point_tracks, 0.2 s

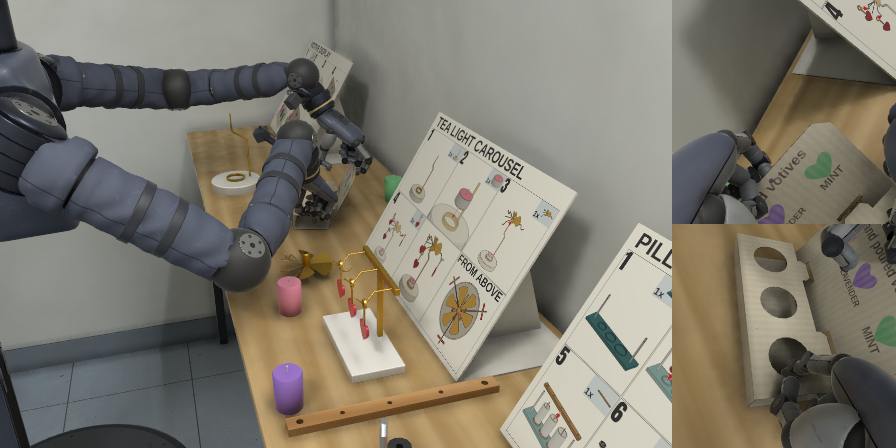R -72 4 1323, -27 90 34, 60 -12 79, 0, tips 33 78 94, 29 110 121, 5 40 64, -10 38 59, -22 37 55. L 13 -108 1390, -6 90 44, -95 -18 24, 30, tips 16 -16 107, 16 -80 108, 6 -43 74, -10 -40 66, -22 -39 60. Base. Camera 1355, -2 -91 -42
0: (314.8, 170.6, 1.282)
1: (296.5, 225.8, 1.315)
2: (302.8, 224.5, 1.331)
3: (0.033, 0.078, 0.094)
4: (0.029, 0.110, 0.121)
5: (0.005, 0.040, 0.064)
6: (-0.010, 0.038, 0.059)
7: (-0.022, 0.037, 0.055)
10: (344.8, 118.8, 1.337)
11: (330.1, 171.0, 1.396)
12: (352.5, 174.8, 1.384)
13: (0.016, -0.016, 0.107)
14: (0.016, -0.080, 0.108)
15: (0.006, -0.043, 0.074)
16: (-0.010, -0.040, 0.066)
17: (-0.022, -0.039, 0.060)
base: (0.000, 0.000, 0.000)

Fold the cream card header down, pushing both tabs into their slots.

0: (315.9, 173.2, 1.286)
1: (296.7, 228.2, 1.317)
2: (302.9, 227.1, 1.333)
3: (0.033, 0.078, 0.095)
4: (0.028, 0.107, 0.123)
5: (0.005, 0.041, 0.064)
10: (338.1, 118.5, 1.339)
11: (325.0, 171.1, 1.397)
12: (346.6, 174.3, 1.385)
14: (0.017, -0.076, 0.107)
15: (0.006, -0.043, 0.075)
17: (-0.021, -0.039, 0.060)
